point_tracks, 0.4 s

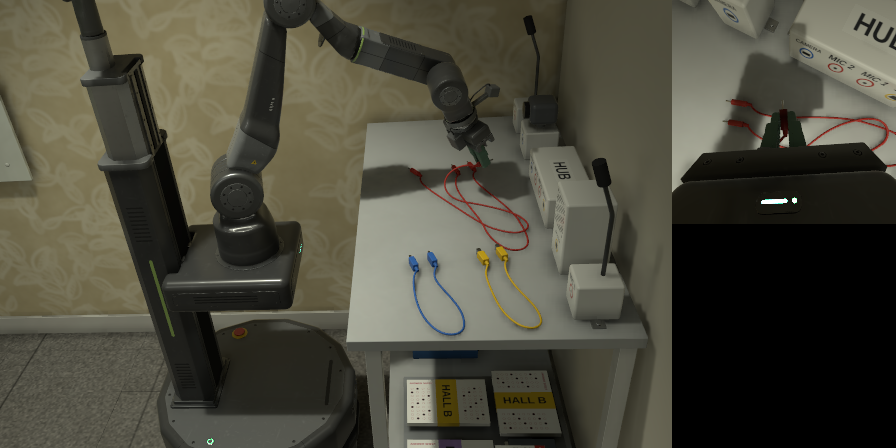R 334 -146 1549, 46 62 64, 46 45 -77, 11. Base. Camera 843, -9 -83 -55
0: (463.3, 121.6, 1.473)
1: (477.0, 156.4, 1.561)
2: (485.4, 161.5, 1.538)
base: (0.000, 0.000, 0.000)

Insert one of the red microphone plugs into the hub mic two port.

0: (477.3, 129.0, 1.471)
1: (497.7, 168.4, 1.538)
2: (499.7, 172.7, 1.521)
